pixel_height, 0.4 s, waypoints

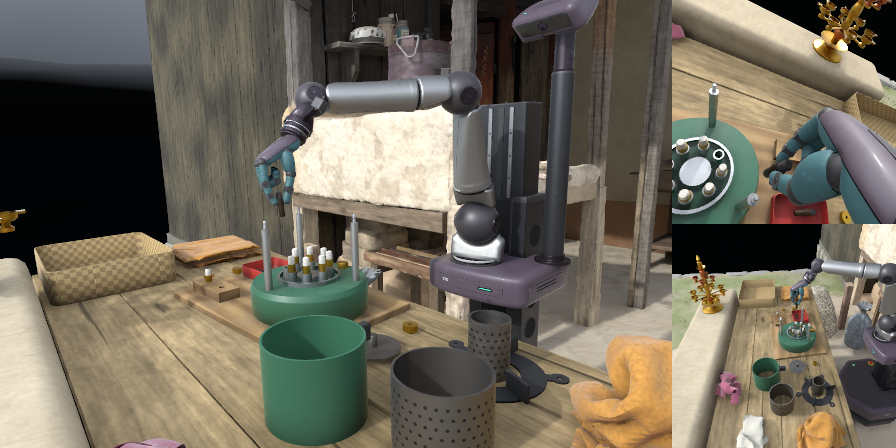R -122 124 956, 12 98 -17, -90 4 -43, 2, tips 15 35 125, 15 60 126, 6 44 65, -10 41 58, -22 41 52. Base. Camera 347, -1 19 98, 100 4 0

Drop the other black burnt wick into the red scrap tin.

R277235116469468483498t500507498i501492498m500500500r500500500l500500500 B500500500
